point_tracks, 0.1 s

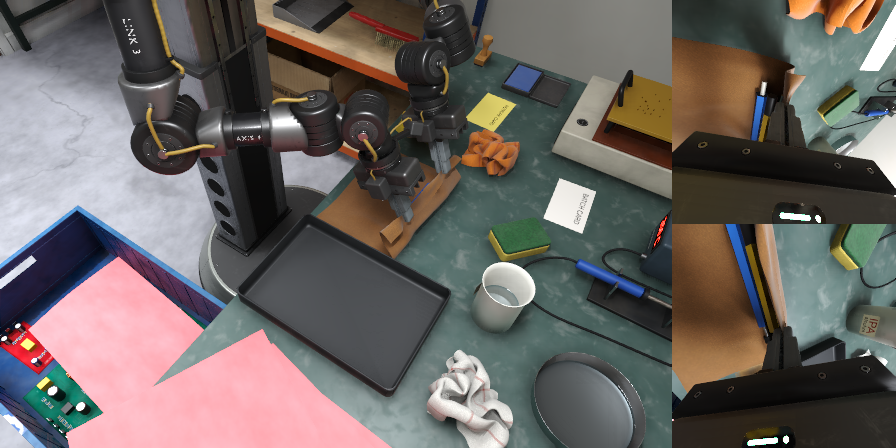R 126 -19 867, 38 69 62, 75 16 -64, 2. L 211 -114 934, 29 79 53, 75 15 -64, 2. Base. Camera 741, 0 -61 -79
0: (382.8, 162.4, 0.793)
1: (398.6, 211.7, 0.875)
2: (408.8, 213.5, 0.860)
10: (430.7, 109.0, 0.870)
11: (447.0, 165.5, 0.927)
12: (436.9, 164.6, 0.941)
base: (0.000, 0.000, 0.000)

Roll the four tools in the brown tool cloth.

0: (372.2, 163.9, 0.810)
1: (394.3, 212.9, 0.885)
2: (404.3, 213.7, 0.869)
10: (419.2, 110.8, 0.889)
11: (440.8, 166.1, 0.937)
12: (431.0, 166.1, 0.953)
